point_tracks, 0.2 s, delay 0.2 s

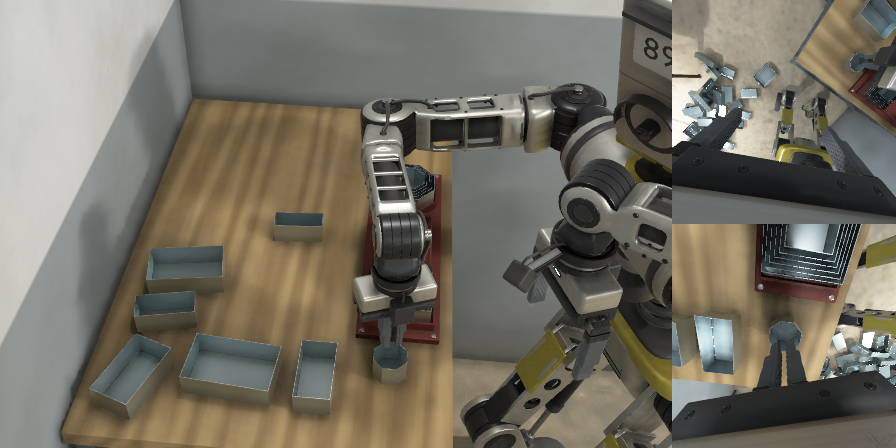R 83 169 1259, 0 74 68, 96 -18 20, 8. L 263 125 990, -1 73 68, -26 -66 71, 110. Base. Camera 1065, 1 -73 -68
0: (394.3, 280.5, 1.178)
1: (381.2, 337.4, 1.256)
2: (399.0, 333.6, 1.262)
10: (578.7, 257.0, 0.908)
11: (534.5, 289.5, 1.036)
12: (583.8, 371.8, 0.944)
base: (0.000, 0.000, 0.000)

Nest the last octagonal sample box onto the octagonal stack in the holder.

0: (394.2, 294.7, 1.198)
1: (381.0, 350.0, 1.277)
2: (399.1, 346.0, 1.283)
10: (578.5, 256.6, 0.908)
11: (534.3, 289.2, 1.036)
12: (583.6, 371.5, 0.944)
